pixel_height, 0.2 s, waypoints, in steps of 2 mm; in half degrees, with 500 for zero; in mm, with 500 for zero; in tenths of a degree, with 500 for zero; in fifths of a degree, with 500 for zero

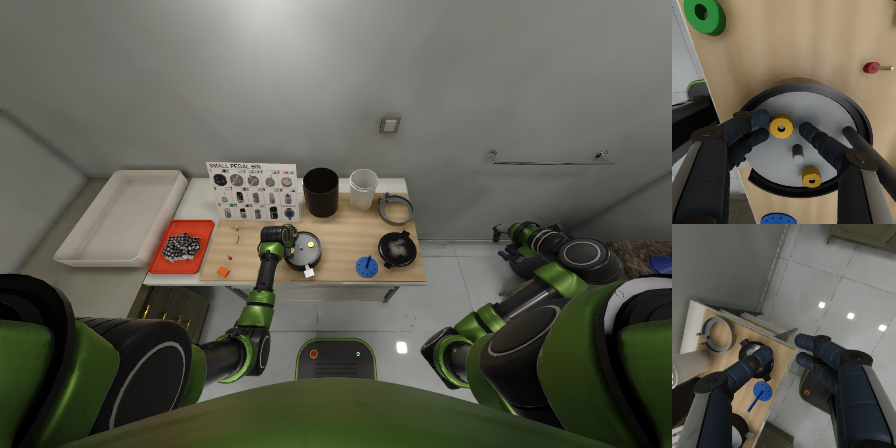R 497 606 302, 15 94 31, 45 22 -87, 24, tips 0 -21 145, 12 20 146, -12 20 146. L -196 896 426, -1 100 -5, 20 5 98, 32, tips 0 25 146, 12 -24 146, -12 -24 146. Base. Head 0 58. Camera 1822, 0 85 53, 100 0 0

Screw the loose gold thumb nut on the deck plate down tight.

R501244608500500500501t500500500i500500500m500500500 L290249463500500500500t500500500m500500500 B500500500
